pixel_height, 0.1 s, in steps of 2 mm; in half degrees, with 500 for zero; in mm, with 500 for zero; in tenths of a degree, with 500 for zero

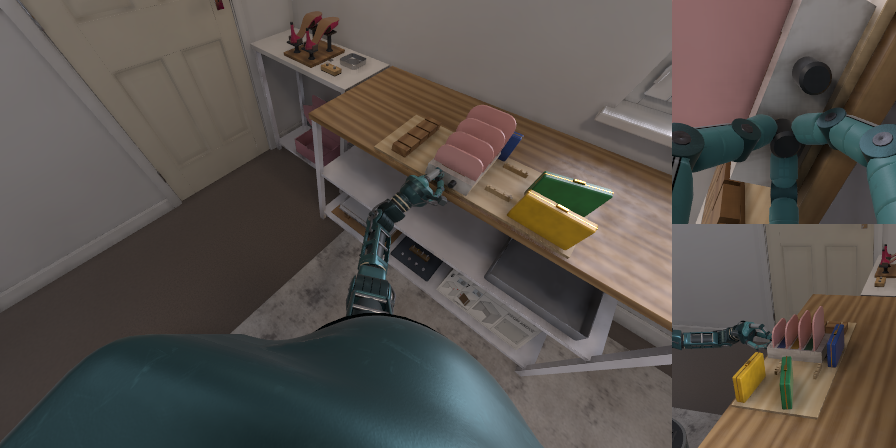R 322 560 556, 78 13 61, -17 99 -1, 13, tips 0 -14 150, 13 7 150, -14 8 151. Base. Camera 1355, 0 83 56, 100 0 0

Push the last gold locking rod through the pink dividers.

R438177398500500500505t500523486i467483474m533482472 B500500500
